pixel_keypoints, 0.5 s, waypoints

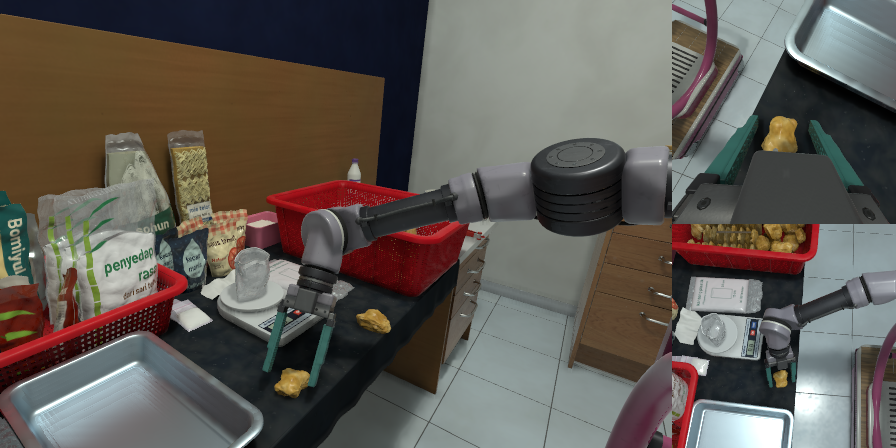R -75 245 627, -26 94 -23, -95 -21 22, 69. Camera 472, 5 -95 -31

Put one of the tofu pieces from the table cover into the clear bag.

R474628510479746511430722510
